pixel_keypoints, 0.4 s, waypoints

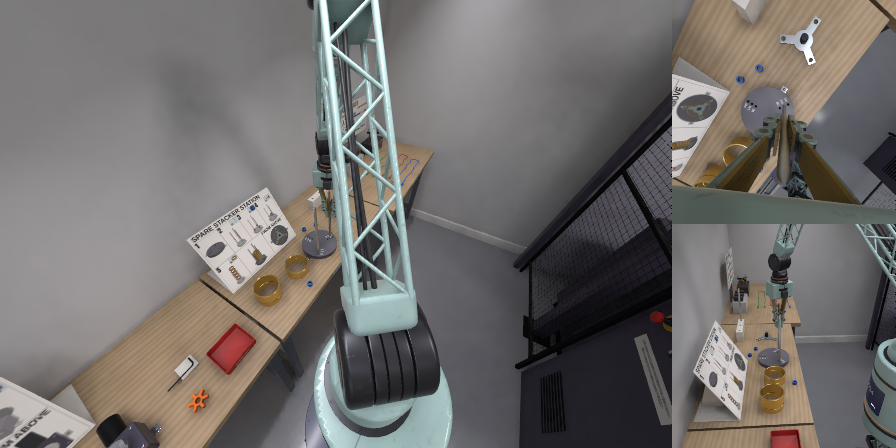R -31 -57 1060, 0 72 70, 100 7 -7, 11. Camera 908, 0 -72 -70

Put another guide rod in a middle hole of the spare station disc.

R492453507491483506495483507
